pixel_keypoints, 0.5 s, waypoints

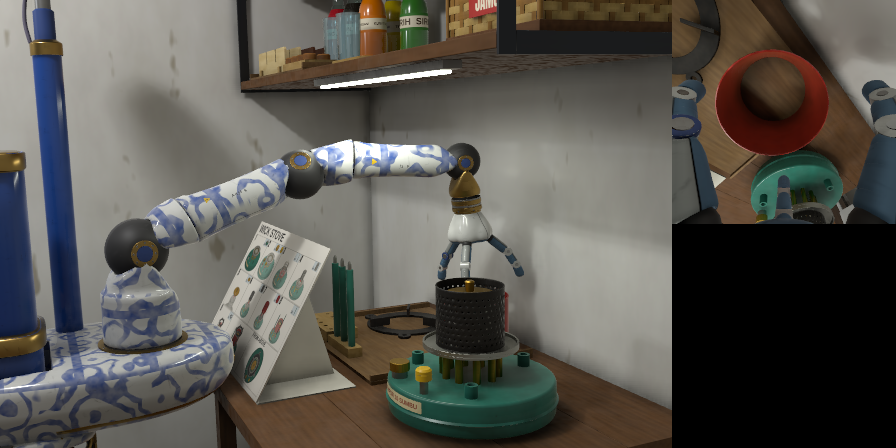R 288 119 1559, 15 97 18, 62 5 -78, 142, tips 0 -94 139, 81 47 139, -81 47 139. Base. Camera 500, -3 -99 -14

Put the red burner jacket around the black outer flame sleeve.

R628504508606582507666595508t500500500i500500500m500500500 B500500500
